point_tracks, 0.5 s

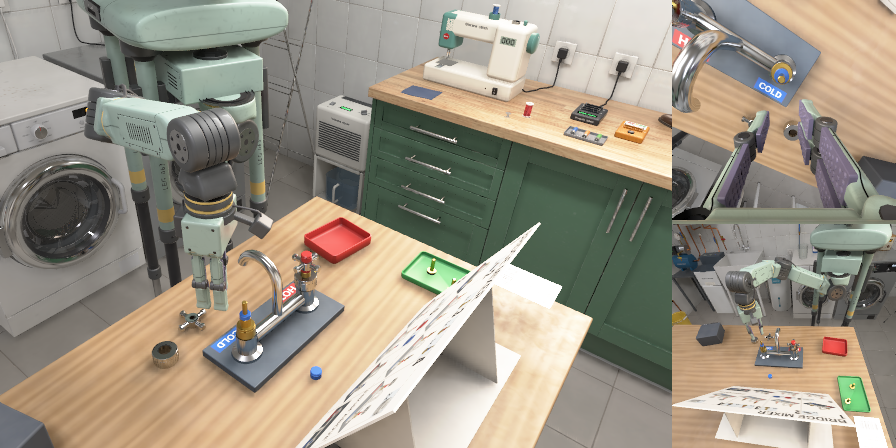R -181 98 780, -6 83 56, -11 55 -83, 32. Base. Camera 681, 6 -82 -56
0: (210.0, 222.1, 0.714)
1: (220.6, 277.0, 0.802)
2: (210.2, 299.5, 0.759)
base: (0.000, 0.000, 0.000)

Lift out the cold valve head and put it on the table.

0: (236.1, 213.4, 0.709)
1: (251.8, 272.2, 0.793)
2: (226.9, 289.4, 0.757)
